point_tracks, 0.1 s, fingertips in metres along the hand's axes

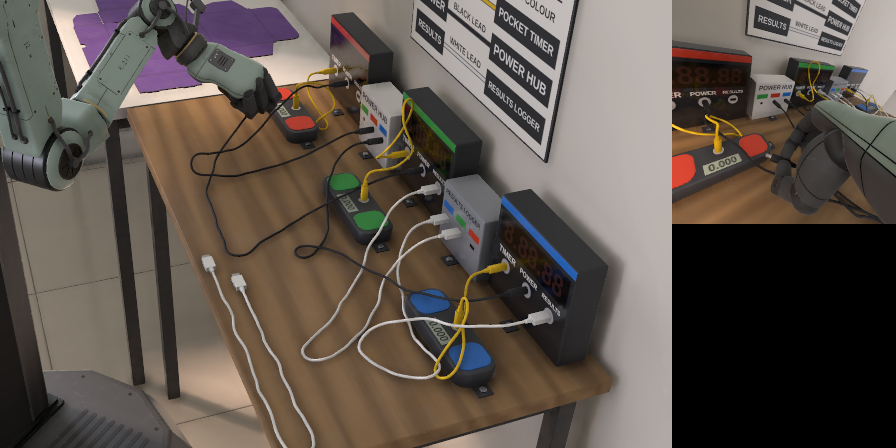R -143 -211 1782, 27 61 75, 86 20 -47, 0, tips 23 43 129, 25 66 131, 8 54 76, -14 51 67. Base. Camera 1702, 4 -82 -57
0: (235.9, 62.6, 1.692)
1: (253.9, 109.1, 1.787)
2: (262.7, 110.6, 1.777)
3 thumb: (0.023, 0.043, 0.129)
4 index: (0.025, 0.066, 0.131)
5 middle: (0.008, 0.054, 0.076)
6 ring: (-0.014, 0.051, 0.067)
base: (0.000, 0.000, 0.000)

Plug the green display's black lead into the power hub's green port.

0: (260.3, 57.5, 1.695)
1: (282.5, 108.3, 1.778)
2: (289.7, 110.4, 1.764)
3 thumb: (0.028, 0.071, 0.110)
4 index: (0.031, 0.040, 0.111)
